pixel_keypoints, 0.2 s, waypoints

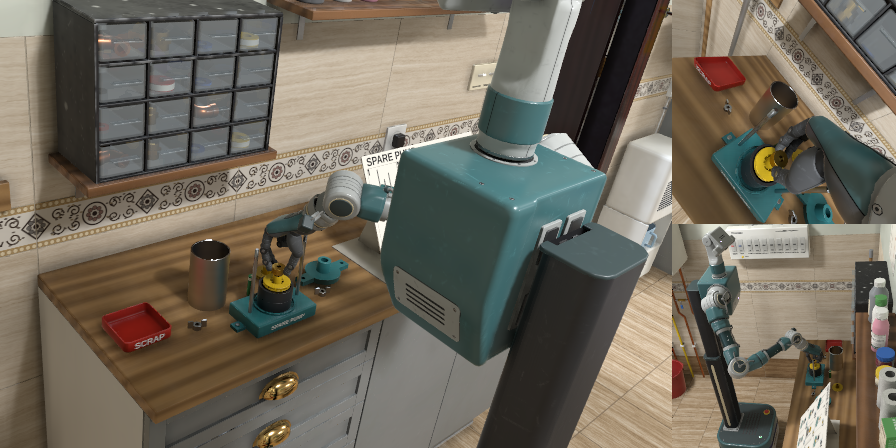R -114 85 1406, -15 86 48, -88 -34 34, 18, tips 15 29 124, 24 63 126, 6 61 125, -10 41 57, -22 41 51. Base. Camera 1721, 15 -87 -47

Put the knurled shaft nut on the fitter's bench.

R450482498448562500438556497t502511497i499493498m500496498r501499501l500501499 B500500500
